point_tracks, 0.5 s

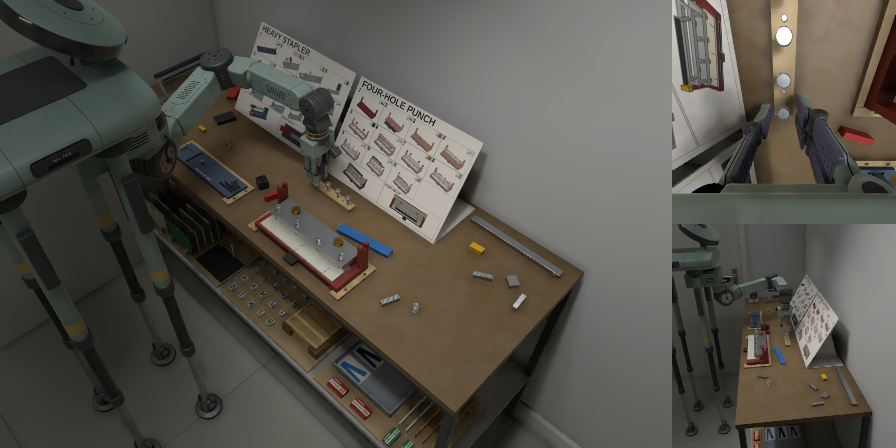R -51 -143 1708, 0 68 73, -71 51 -48, 30. Base. Camera 1201, 0 -68 -73
0: (316.5, 141.2, 1.620)
1: (323.8, 169.6, 1.720)
2: (311.2, 177.8, 1.696)
base: (0.000, 0.000, 0.000)

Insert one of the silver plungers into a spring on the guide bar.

0: (316.5, 141.3, 1.621)
1: (320.1, 172.1, 1.713)
2: (315.0, 175.4, 1.704)
